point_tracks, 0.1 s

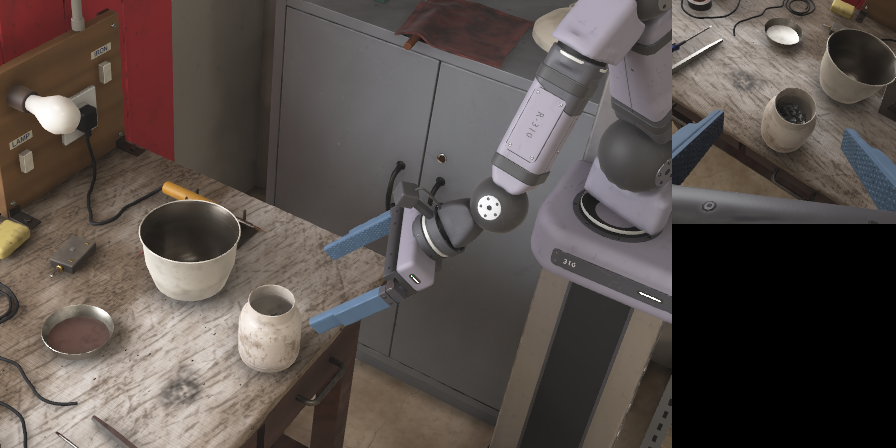R -10 84 1333, -77 39 51, 14 -67 73, 128. Camera 1066, 9 -78 -62
0: (398.2, 251.0, 1.272)
1: (320.0, 325.0, 1.279)
2: (335.3, 246.9, 1.386)

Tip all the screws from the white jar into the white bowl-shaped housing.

0: (378.9, 253.8, 1.304)
1: (304.8, 329.1, 1.305)
2: (318.6, 256.5, 1.418)
